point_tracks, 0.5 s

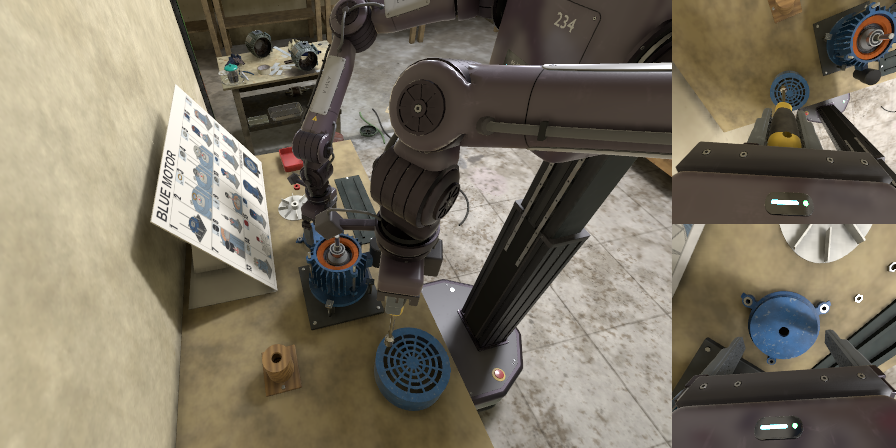R -42 9 1023, 3 66 75, 52 -65 56, 110. L 82 97 491, 4 65 76, 19 -75 64, 32. Base. Camera 821, -3 -66 -75
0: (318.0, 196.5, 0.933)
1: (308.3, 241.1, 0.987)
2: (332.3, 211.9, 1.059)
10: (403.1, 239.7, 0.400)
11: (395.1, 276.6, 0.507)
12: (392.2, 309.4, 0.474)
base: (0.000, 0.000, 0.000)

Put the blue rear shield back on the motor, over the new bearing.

0: (318.7, 202.2, 0.950)
1: (309.0, 245.7, 1.004)
2: (332.9, 216.7, 1.076)
10: (403.2, 239.6, 0.400)
11: (394.3, 286.2, 0.497)
12: (393.2, 298.7, 0.484)
